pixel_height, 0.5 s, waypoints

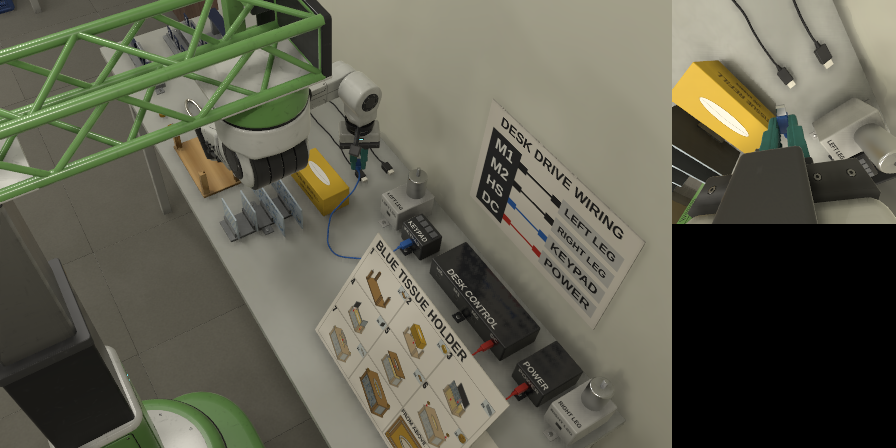R 59 1260 1184, 0 100 0, 100 0 4, 14. Base. Camera 1370, 0 79 62, 100 0 0

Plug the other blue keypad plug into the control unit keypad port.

R367195099500541500486
